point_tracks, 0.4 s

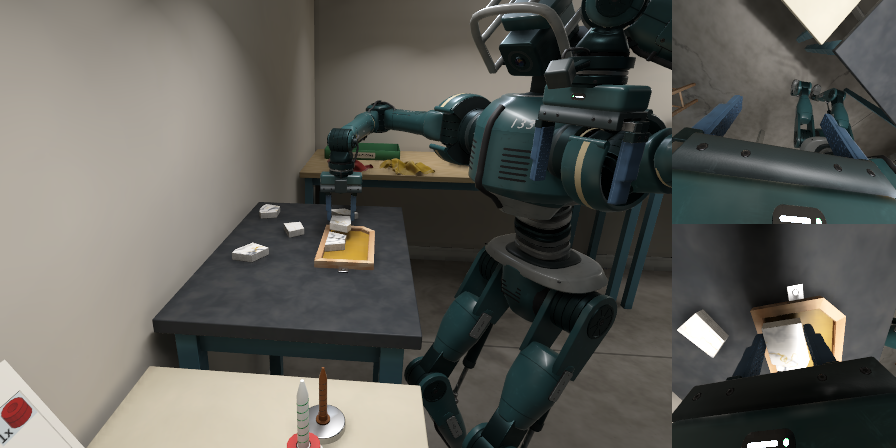R 14 -22 1197, -1 94 34, 100 2 -4, 53. L 311 -55 559, -1 94 34, -37 -32 87, 110. Base. Camera 444, 1 -94 -34
0: (340.4, 172.6, 1.156)
1: (326.8, 214.7, 1.198)
2: (353.1, 215.2, 1.195)
10: (594.2, 83.8, 0.518)
11: (535.1, 170.1, 0.616)
12: (621.6, 193.9, 0.503)
base: (0.000, 0.000, 0.000)

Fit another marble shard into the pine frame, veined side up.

0: (339.8, 175.8, 1.159)
1: (326.8, 217.7, 1.200)
2: (352.0, 218.1, 1.198)
10: (594.0, 83.9, 0.518)
11: (534.9, 170.1, 0.616)
12: (621.4, 194.0, 0.503)
